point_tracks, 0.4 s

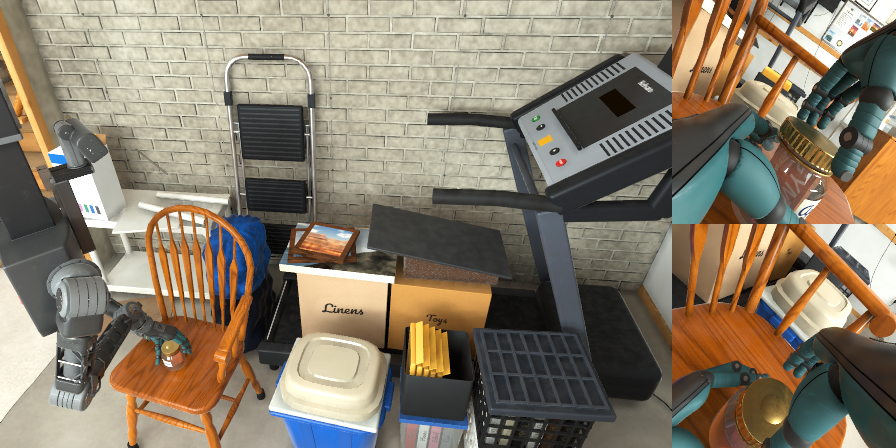R -624 464 1743, 3 82 56, 100 -6 4, 93, tips 15 -8 124, 21 101 125, 4 101 126, -13 102 121. L -634 512 1782, 40 74 -54, -91 36 -20, 96, tips 15 13 123, 21 -106 124, 4 -106 126, -13 -107 122. Base. Camera 1931, -2 -82 -57
0: (163.1, 323.0, 1.675)
1: (155.6, 346.2, 1.741)
2: (185.8, 344.1, 1.745)
3: (0.015, -0.008, 0.124)
4: (0.021, 0.101, 0.125)
5: (0.004, 0.101, 0.126)
6: (-0.013, 0.102, 0.121)
10: (165.4, 328.2, 1.847)
11: (157.0, 361.0, 1.771)
12: (186.3, 348.7, 1.794)
13: (0.015, 0.013, 0.123)
14: (0.021, -0.106, 0.124)
15: (0.004, -0.106, 0.126)
16: (-0.013, -0.107, 0.122)
base: (0.000, 0.000, 0.000)

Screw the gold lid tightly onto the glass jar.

0: (158.9, 312.7, 1.622)
1: (151.4, 337.1, 1.688)
2: (182.5, 334.9, 1.692)
3: (0.014, -0.008, 0.125)
4: (0.022, 0.102, 0.125)
10: (158.8, 317.7, 1.870)
11: (150.1, 349.7, 1.794)
12: (179.2, 337.6, 1.817)
15: (0.004, -0.107, 0.126)
16: (-0.013, -0.106, 0.122)
